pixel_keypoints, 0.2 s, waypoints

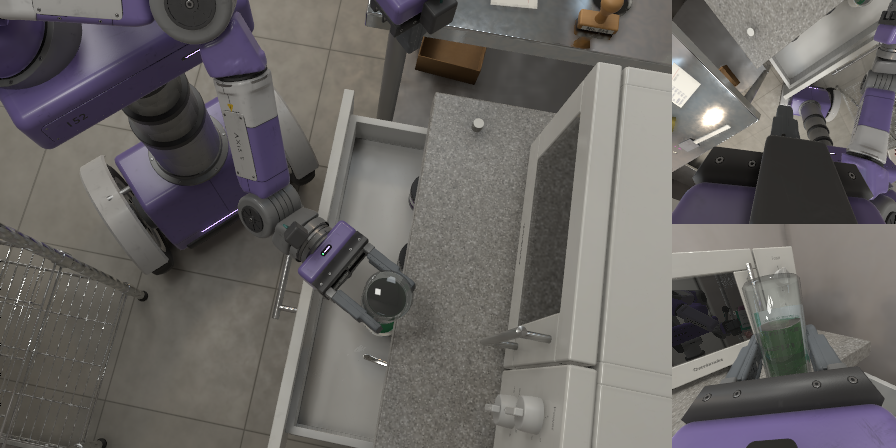R 71 105 804, 75 58 -33, -64 75 -15, 60. L 91 -231 753, 0 26 97, -83 54 -14, 0. Camera 1040, 0 -26 -97

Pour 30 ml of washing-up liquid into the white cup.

R487537500569587499536647501 L585135500565227500578216500
